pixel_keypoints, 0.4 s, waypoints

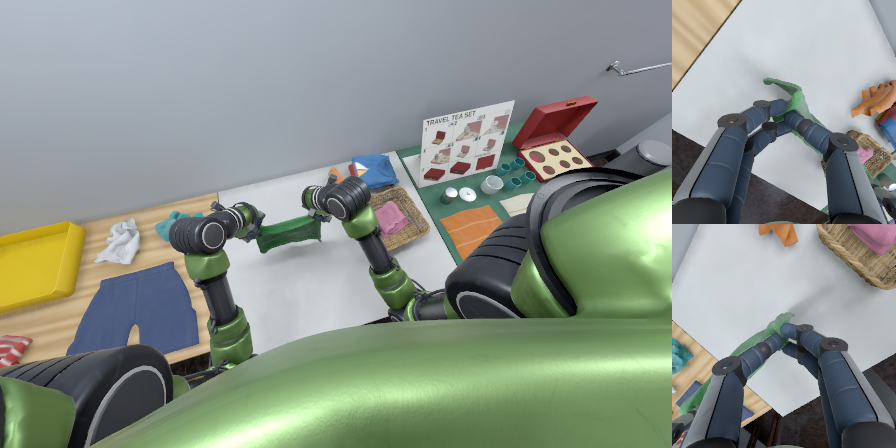R -52 -31 702, -6 23 97, 91 41 -4, 0, tips 0 -9 145, 12 5 148, -12 4 147. L -241 18 677, -6 23 97, 56 -80 23, 0, tips 0 9 143, 12 -5 147, -12 4 143. Base. Camera 1682, 0 -44 -90

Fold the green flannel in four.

R481464500t500528483i500476486m500478488 L405492500t500476486i500522488m500512492 B500500500
